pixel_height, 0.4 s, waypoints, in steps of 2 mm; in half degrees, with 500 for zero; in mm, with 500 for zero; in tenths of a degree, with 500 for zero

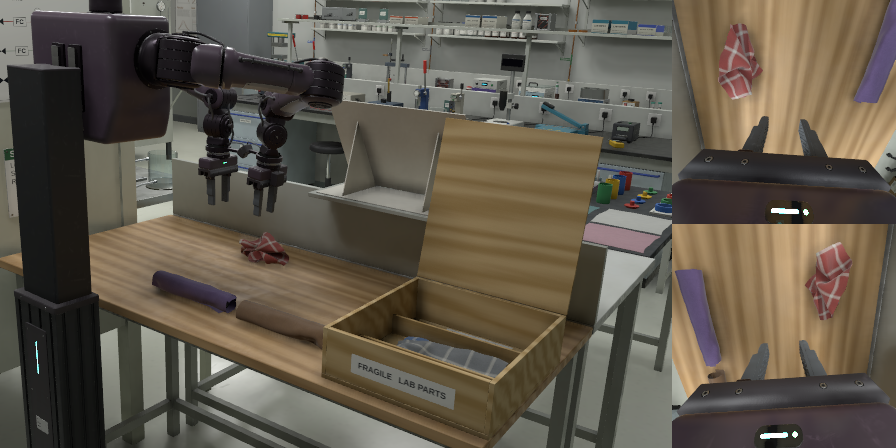R -172 501 1856, -9 99 6, 57 0 82, 43. L -309 502 1952, 0 100 0, -57 0 -82, 43. Base. Camera 1544, 1 28 96, 100 -4 0

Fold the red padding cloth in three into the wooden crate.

R263209521500500500500 L218198521500500500500 B507530501
